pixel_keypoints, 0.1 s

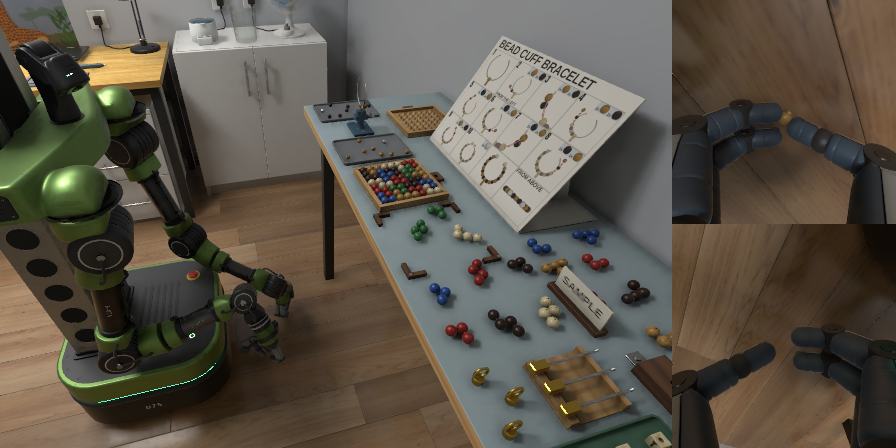R -208 412 1208, -1 77 64, -77 -41 49, 13, tips 0 -16 129, 12 14 130, -12 14 130. L -207 361 1588, -1 79 61, 27 -58 77, 3, tips 0 11 129, 12 -10 131, -12 -8 131. Base. Camera 1308, 0 -77 -63

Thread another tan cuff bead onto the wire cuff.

R429661500438701498428690502t500500500i500500500m500500500 L442584495445613492444617498t500499500i500502499m500500500 B500500500
